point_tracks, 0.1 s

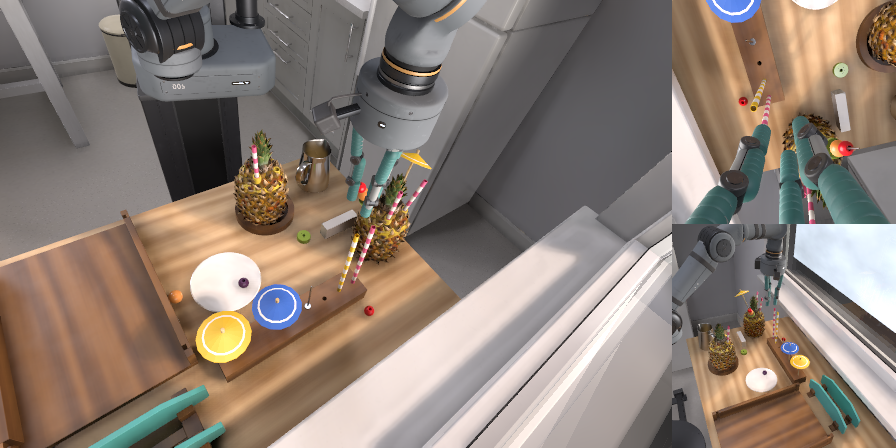R 45 -40 531, -15 60 79, -89 -43 15, 26. Base. Camera 638, 15 -62 -77
0: (384.9, 135.1, 0.437)
1: (377.6, 203.6, 0.528)
2: (350.6, 191.1, 0.535)
base: (0.000, 0.000, 0.000)

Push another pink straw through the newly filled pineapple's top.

0: (401.2, 143.0, 0.433)
1: (391.8, 211.6, 0.523)
2: (364.1, 199.6, 0.530)
